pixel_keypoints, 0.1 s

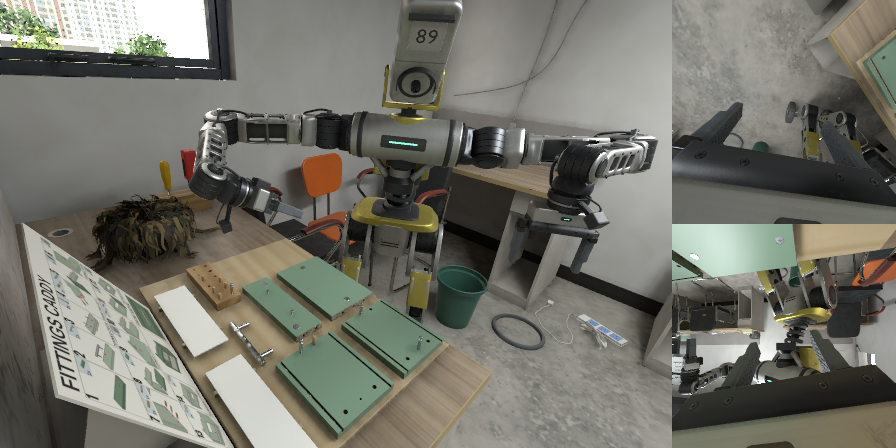R -116 -33 824, 71 26 65, -62 -20 76, 70. L 434 78 695, -6 90 43, -97 -16 19, 110. Base. Camera 533, 6 -90 -43

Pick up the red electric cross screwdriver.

R403449525455478511441464515 B500500500
